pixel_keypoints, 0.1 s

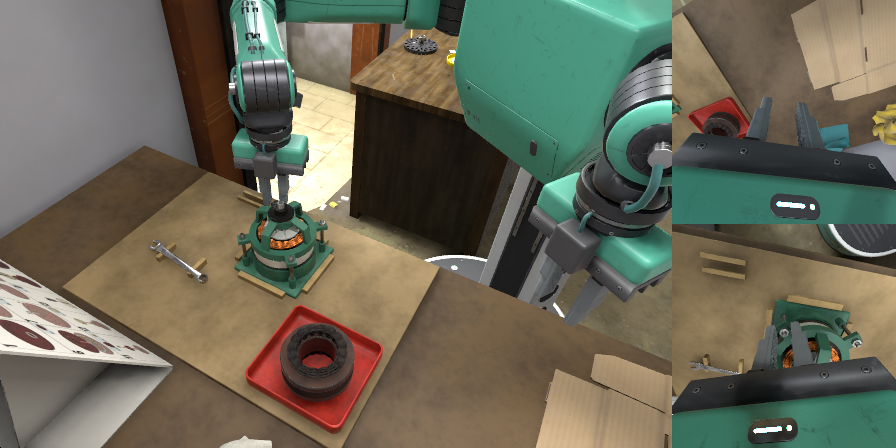R -104 -44 806, -2 72 70, 99 13 -10, 17. L 232 77 482, -1 72 70, 46 62 -63, 30. Base. Camera 1446, 2 -72 -69

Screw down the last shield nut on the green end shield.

R434372499429464491449457507 L772482499 B500500500
